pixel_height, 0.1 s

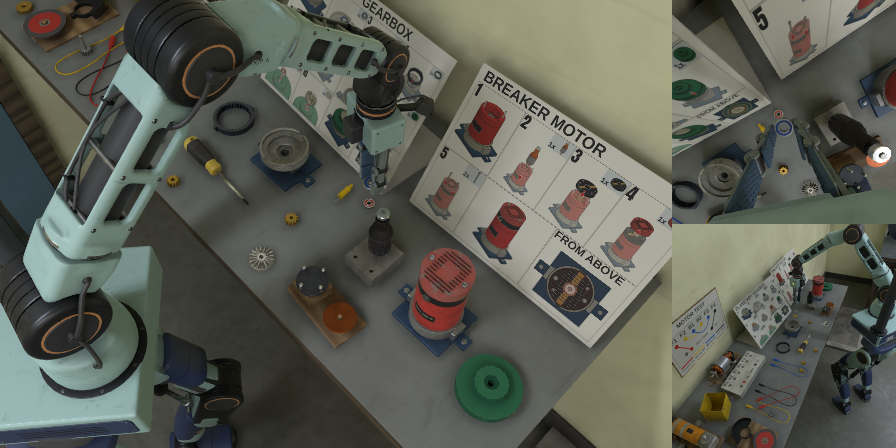R 63 898 694, 1 100 0, 43 -1 -90, 31. Base. Camera 1005, 0 84 55, 100 0 0

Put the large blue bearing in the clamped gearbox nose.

R347160112500500500469
